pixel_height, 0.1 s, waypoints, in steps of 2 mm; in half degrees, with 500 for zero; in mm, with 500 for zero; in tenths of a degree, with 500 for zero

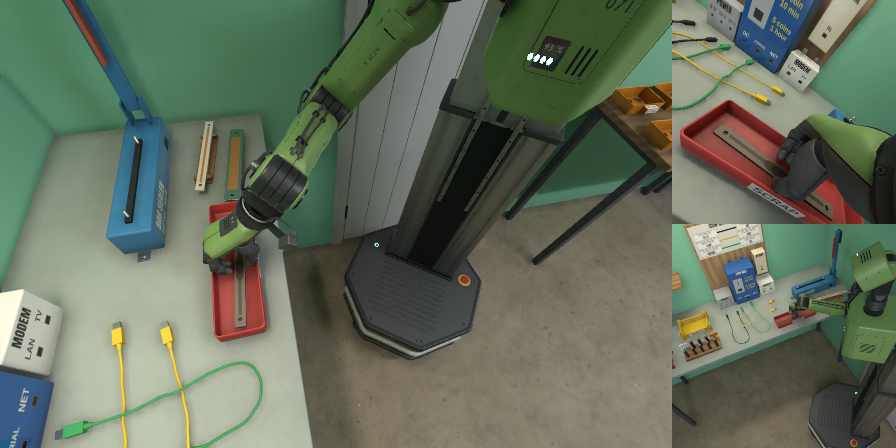R -165 570 275, 1 100 0, -97 1 -23, 25, tips 15 26 124, 23 65 125, 6 67 125, -11 43 56. Base. Camera 1419, 3 84 55, 100 -4 0

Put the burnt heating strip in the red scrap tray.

R234258437500501499494t501511497i500496499m501496499r501497509 B500500501
